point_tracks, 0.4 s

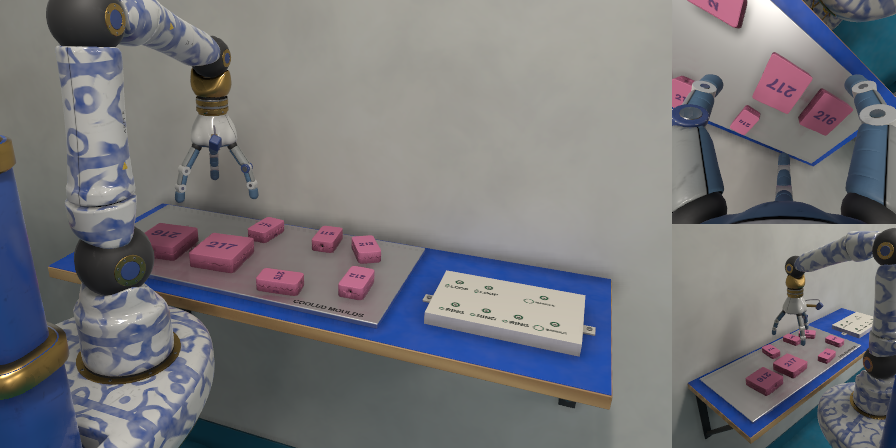R -236 -73 1214, -3 92 40, -95 -15 26, 142, tips 0 -80 147, 69 40 147, -69 40 147. Base. Camera 584, 0 -92 -40
0: (212.4, 126.4, 1.166)
1: (253.0, 191.3, 1.193)
2: (179.0, 180.6, 1.235)
3: (0.000, -0.080, 0.147)
4: (0.069, 0.040, 0.147)
5: (-0.069, 0.040, 0.147)
base: (0.000, 0.000, 0.000)

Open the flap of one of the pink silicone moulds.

0: (175.1, 142.4, 1.238)
1: (213.5, 203.5, 1.268)
2: (144.3, 192.0, 1.307)
4: (0.068, 0.040, 0.147)
5: (-0.068, 0.040, 0.147)
